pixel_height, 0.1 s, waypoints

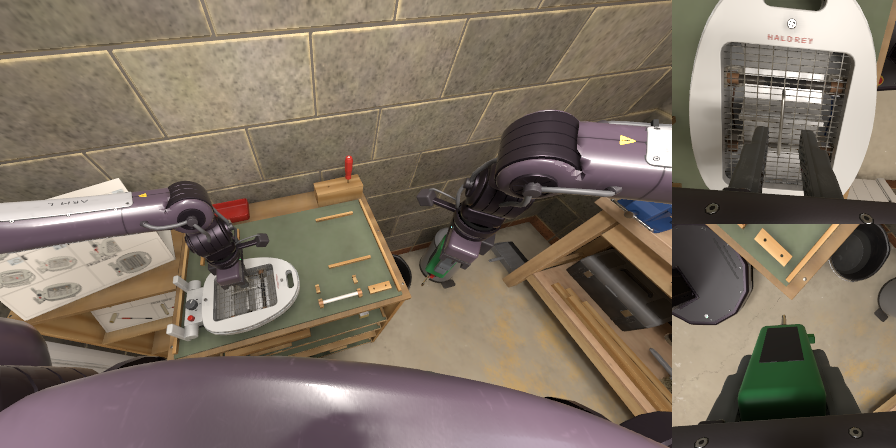R 232 449 233, 0 100 1, 48 -1 88, 42. L -247 592 248, 0 100 0, 28 0 -96, 24. Base. Head 5 54. Camera 741, 0 81 59, 100 0 0

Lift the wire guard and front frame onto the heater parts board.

R443258292500500500489 L244279135500500500500 B500500500 E499498
